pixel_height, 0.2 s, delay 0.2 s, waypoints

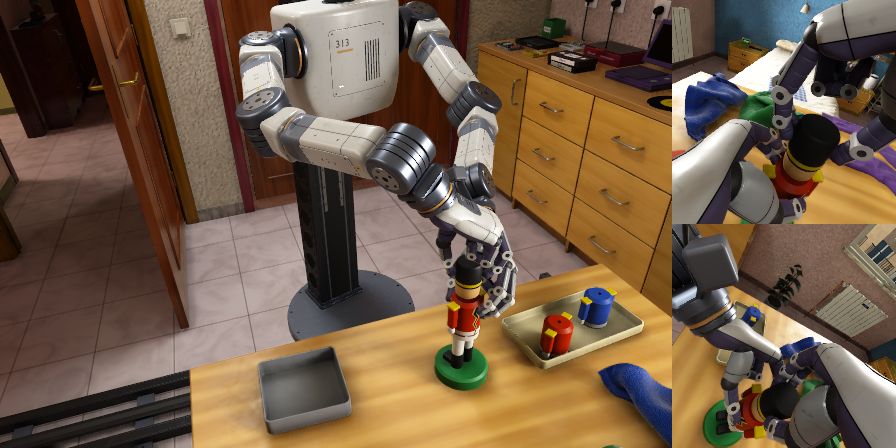R 169 471 609, 0 100 -1, 100 0 0, 35, tips 16 22 124, 24 72 125, 6 72 125, -9 41 58, -22 40 52. L 176 544 612, -54 62 -57, -72 0 69, 41, tips 16 -17 125, 24 -73 125, 6 -73 125, -10 -43 56, -22 -42 51. Base. Camera 697, -4 53 85, 100 7 0

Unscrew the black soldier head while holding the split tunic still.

R468267226500539500508t500496500i500504500m500504500r500499501l500500500 L469303150501498500486t500470492i498516496m500513496r500500500l500500500
